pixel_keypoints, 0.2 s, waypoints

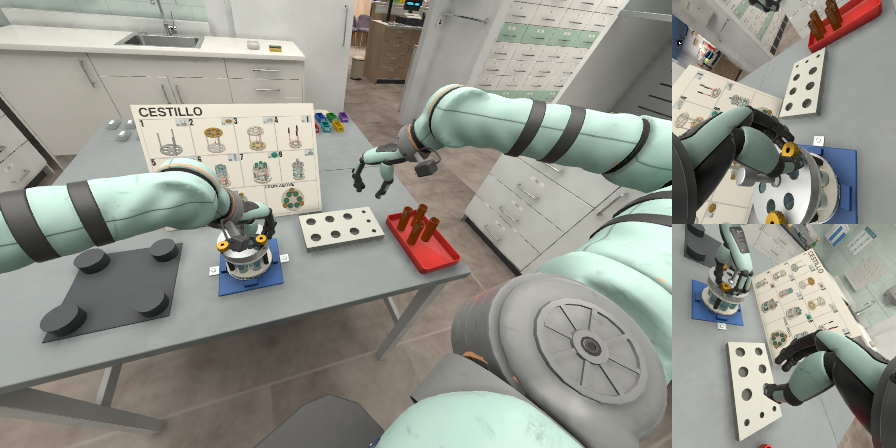R 71 -72 494, -9 69 72, -84 -44 32, 28, tips 13 19 104, 20 60 105, 5 59 105. L -156 31 490, -10 70 71, -45 60 -66, 20, tips 14 -23 105, 20 -56 106, 5 -56 105. Base. Camera 498, 9 -70 -71

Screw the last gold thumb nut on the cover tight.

R546366502545455499522440503t500500500i500500500m500500500 L417452502422533494428508507t500501500i500499500m500500500 B500500500
